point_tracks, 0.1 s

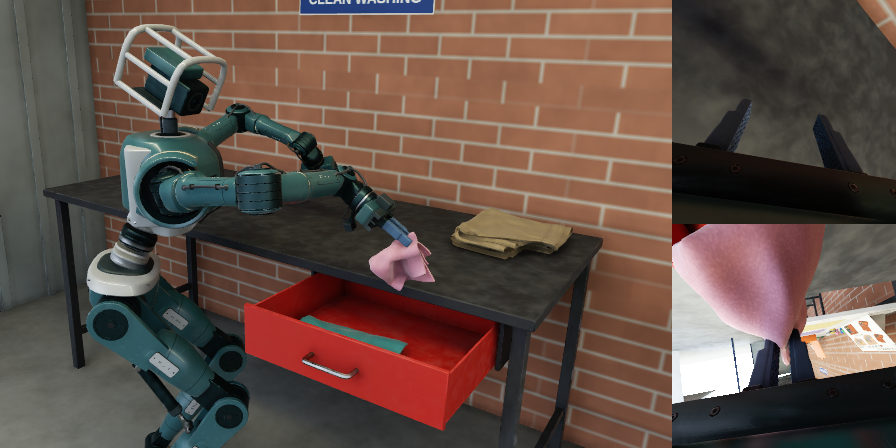R 165 36 1364, 73 65 -18, 43 -24 87, 12. L -22 -123 2023, 37 63 69, 93 -18 -33, 70. Base. Camera 1377, 3 -96 -29
0: (367.8, 204.8, 1.385)
1: (404.3, 240.6, 1.350)
2: (408.9, 236.8, 1.378)
10: (314.7, 162.4, 1.941)
11: (340.7, 184.2, 2.008)
12: (316.5, 189.6, 2.038)
base: (0.000, 0.000, 0.000)

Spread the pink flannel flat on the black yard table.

0: (361.0, 194.4, 1.399)
1: (398.5, 228.5, 1.370)
2: (401.8, 225.6, 1.394)
10: (314.7, 162.4, 1.941)
11: (340.8, 184.3, 2.008)
12: (316.5, 189.6, 2.038)
